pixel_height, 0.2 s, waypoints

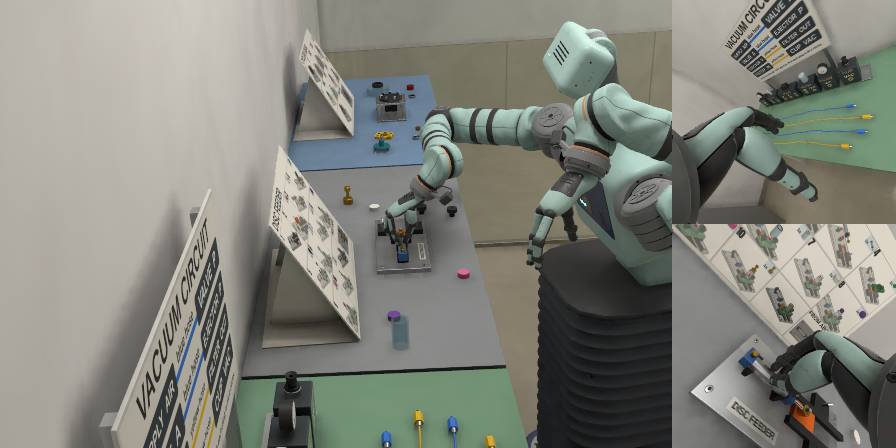R 87 867 1712, 0 100 0, -100 0 2, 3, tips 13 32 104, 20 47 106, 6 48 105. L 275 583 1094, 0 100 0, 73 0 69, 81, tips 13 10 103, 18 -89 104, 3 -90 105. Base. Camera 922, -3 43 90, 100 7 0

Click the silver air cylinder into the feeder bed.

R401239053500500500525t500488500i500512500m500512501 L553247339499500500500t500500500 B500501500
